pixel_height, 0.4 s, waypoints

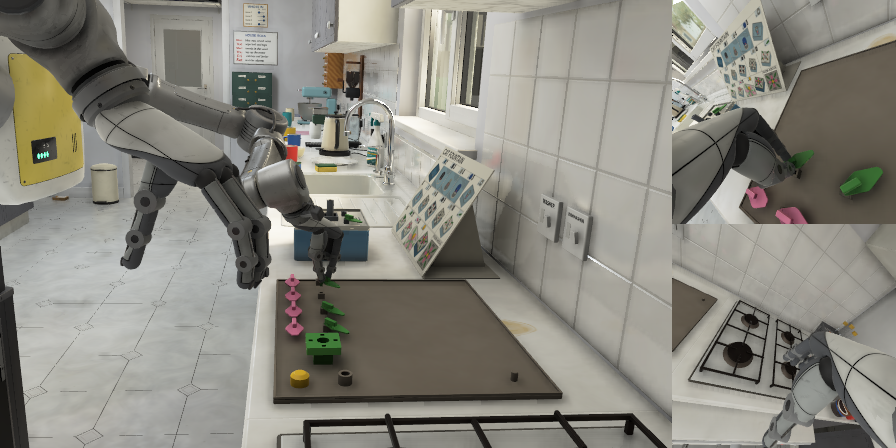R -126 177 527, 0 100 0, 97 0 -25, 104, tips 9 -10 133, 25 112 135, 6 113 135, -11 113 131. L -10 417 1172, 0 100 0, -65 0 -76, 0, tips 17 -42 134, 18 -61 135, 7 -48 70, -11 -45 61. Base. Camera 479, 1 25 97, 100 -3 0

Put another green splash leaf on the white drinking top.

R194259302500500500500t500500500i500500500m500500500 L321244107501539506501t501488496i502514494m500499498r500499499 B500500500
